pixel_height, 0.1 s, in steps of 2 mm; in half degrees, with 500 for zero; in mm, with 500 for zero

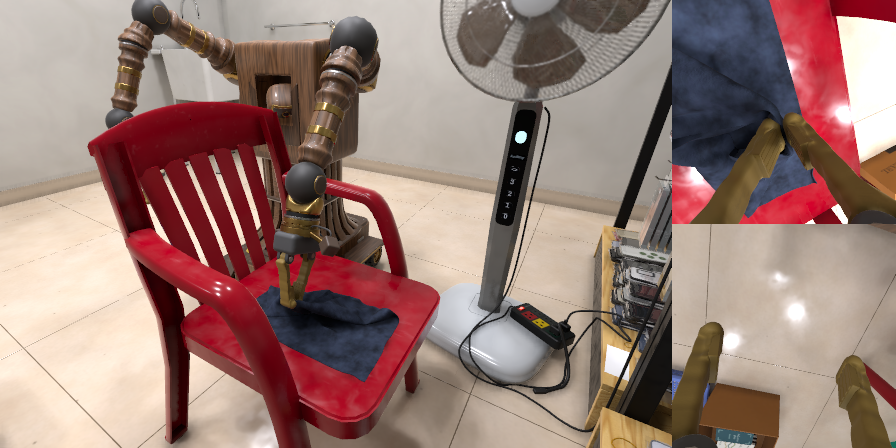R -577 374 1001, 0 100 0, 83 0 -56, 100. L -79 399 536, -13 94 -33, -53 -34 -77, 2. Camera 826, 0 42 91, 100 0 0

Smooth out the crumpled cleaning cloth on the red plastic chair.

R138194226 L288310204499500500498
